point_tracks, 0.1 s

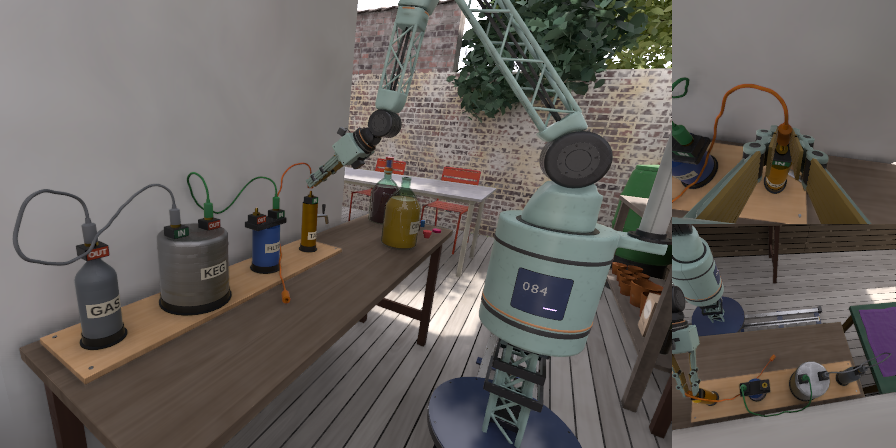R -79 -162 1256, -69 46 55, 53 -20 83, 21. Base. Camera 1208, 7 -96 -27
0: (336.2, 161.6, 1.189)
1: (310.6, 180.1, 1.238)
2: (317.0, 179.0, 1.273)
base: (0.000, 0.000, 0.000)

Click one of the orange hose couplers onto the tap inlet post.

0: (336.2, 161.5, 1.189)
1: (312.3, 179.8, 1.247)
2: (315.4, 179.3, 1.264)
